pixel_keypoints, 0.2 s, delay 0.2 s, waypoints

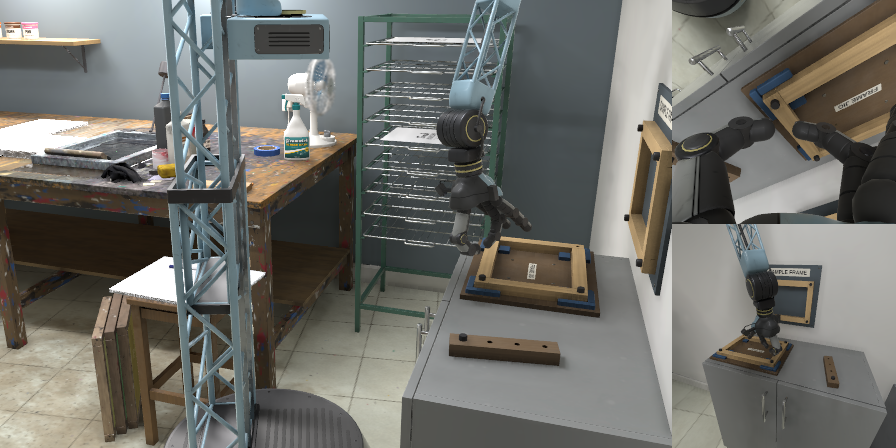R 329 56 1483, 22 94 27, 77 -34 54, 19, tips 0 -23 158, 30 125 157, 0 20 159, -30 124 157. Camera 641, 0 -95 -33

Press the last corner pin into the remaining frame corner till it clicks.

R629488426631575425644562430t500500500i500500500m500500500r500500500
